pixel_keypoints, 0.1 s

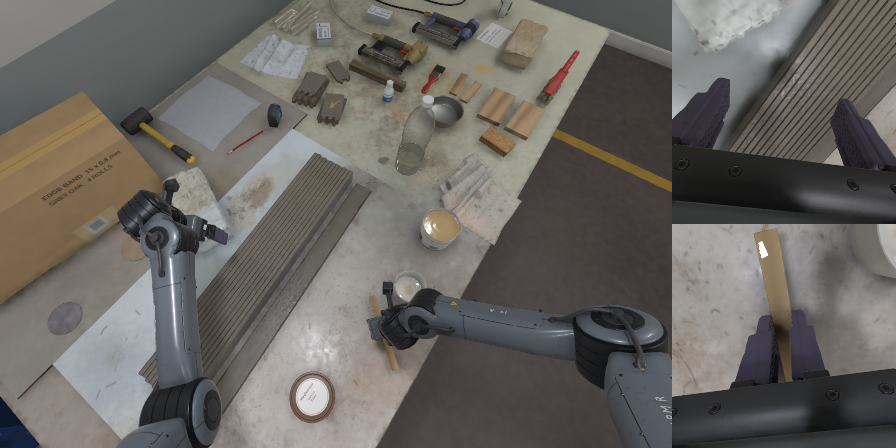R 123 268 895, -6 23 97, 96 -24 12, 17. L -326 34 811, 13 25 96, 99 2 -14, 94. Base. Head 0 64. Camera 950, 0 -44 -90

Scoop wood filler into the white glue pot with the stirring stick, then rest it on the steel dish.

R554649499541647501547643498 B500500500 E500500
